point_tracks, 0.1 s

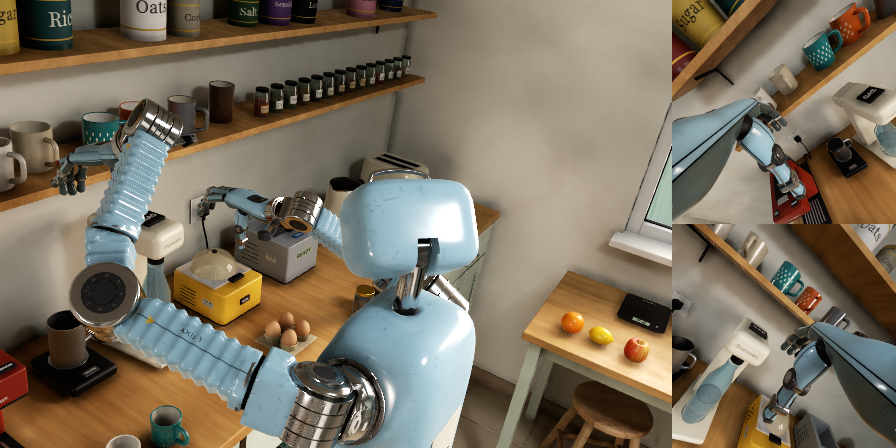R -265 8 1490, -40 71 58, -71 -64 29, 108, tips 16 23 127, 25 155 128, 7 155 127, -12 156 123, -28 156 103. L -432 -48 1171, -12 89 44, 83 34 -45, 108, tips 16 -23 126, 25 -155 127, 7 -155 127, -11 -156 122, -28 -156 103. Camera 1996, 12 -89 -44
0: (237.3, 188.0, 1.421)
1: (239.6, 244.0, 1.472)
2: (203.3, 208.9, 1.509)
3: (0.016, 0.023, 0.127)
4: (0.025, 0.155, 0.128)
5: (0.007, 0.155, 0.127)
6: (-0.012, 0.156, 0.123)
7: (-0.028, 0.156, 0.103)
10: (96.4, 134.3, 1.119)
11: (122.8, 208.0, 1.143)
12: (76.5, 185.8, 1.200)
13: (0.016, -0.023, 0.126)
14: (0.025, -0.155, 0.127)
15: (0.007, -0.155, 0.127)
16: (-0.011, -0.156, 0.122)
17: (-0.028, -0.156, 0.103)

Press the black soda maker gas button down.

done
